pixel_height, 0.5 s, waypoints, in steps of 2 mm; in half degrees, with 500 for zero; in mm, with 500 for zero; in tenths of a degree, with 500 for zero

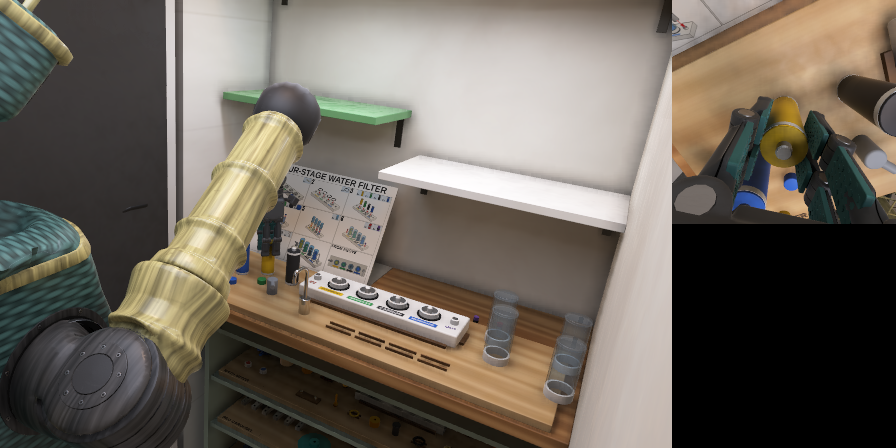R -134 561 1380, 1 100 1, 36 0 -93, 33. Base. Camera 1479, 3 33 94, 100 -9 0

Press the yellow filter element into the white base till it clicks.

R272209513500500500490 B500500500
